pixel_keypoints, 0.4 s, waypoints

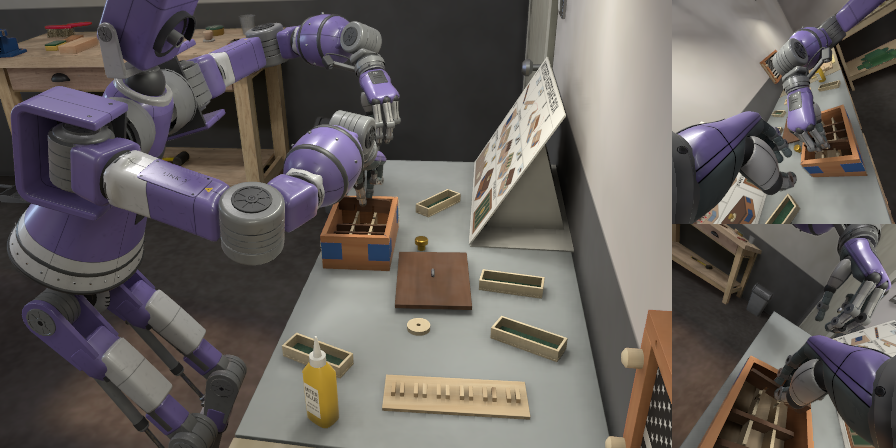R 57 -54 1310, 7 84 54, 29 -54 79, 0, tips 15 40 124, 24 55 125, 7 55 125, -10 43 56. L 92 -184 1351, 11 95 31, -28 -27 92, 22, tips 15 -29 124, 24 -65 125, 6 -66 125, -10 -40 66. Base. Camera 1507, -6 -89 -46

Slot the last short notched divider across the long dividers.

R525388504526471504528463504t502518493i498492497m499492496r500500500 L537283500538366502546371498t500500500i500499500m500500501r500499499 B500500500
